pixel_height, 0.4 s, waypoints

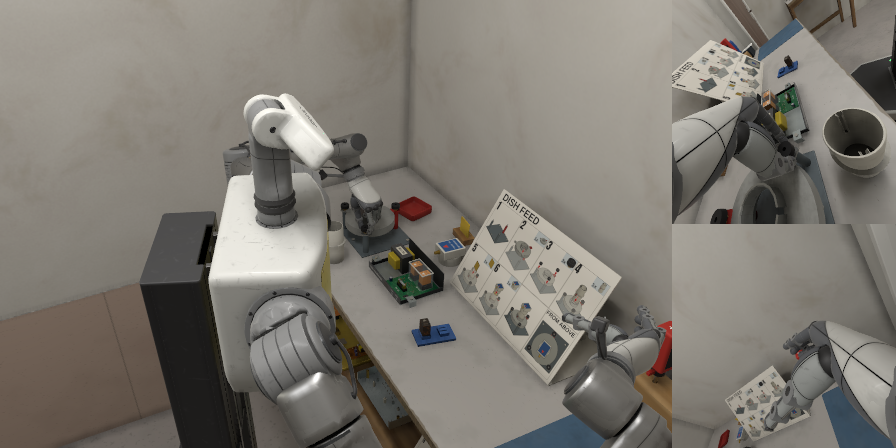R 410 730 805, -10 24 97, 99 12 7, 104, tips 9 -10 133, 25 112 135, 7 113 135, -11 113 131. L 44 1075 1594, 1 100 0, -61 0 80, 10, tips 16 -32 134, 17 -69 135, 7 -49 68, -11 -47 60. Base. Camera 1165, -2 55 83, 100 4 0

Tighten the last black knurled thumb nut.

R606315436500500500500 L364227091499553501499t500501499i500499500r500500500 B500500500
